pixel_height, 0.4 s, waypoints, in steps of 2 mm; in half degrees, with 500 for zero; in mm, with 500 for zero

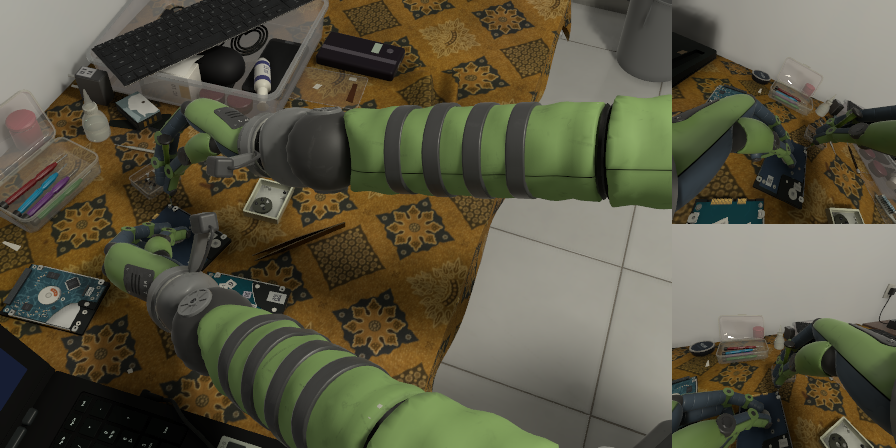R -191 652 590, -57 82 3, -42 -32 85, 0, tips 15 38 145, 23 47 143, 6 52 144. L -191 695 544, 9 57 82, 100 -4 -8, 0, tips 15 -32 146, 21 -51 144, 0 -32 81. Camera 1453, 0 78 63, 100 0 0

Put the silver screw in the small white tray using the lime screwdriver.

R171182399500500500500t502518497i498493497m499485492 L172236378499500500500t497501500i500501500m499499500
